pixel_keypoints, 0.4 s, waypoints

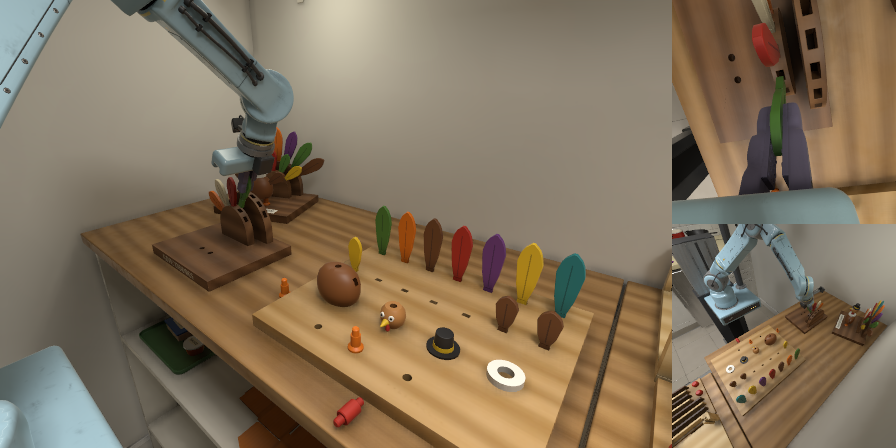R -183 -80 745, -32 72 62, 68 -28 68, 6. Base. Camera 363, -1 -93 -38

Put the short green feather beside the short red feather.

R419372510405449512413446506 B500500500
